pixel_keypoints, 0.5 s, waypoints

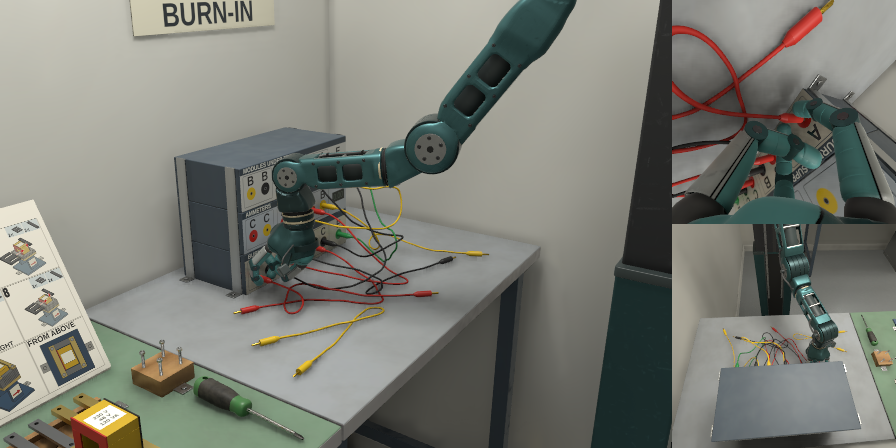R -133 112 1349, -45 68 58, -68 -68 27, 30, tips 0 30 106, 17 10 152, -18 10 152. Base. Camera 1441, -1 -94 -34

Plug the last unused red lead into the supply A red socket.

R468533495445600498430571496t500500501i500500500m499500500 B500500500
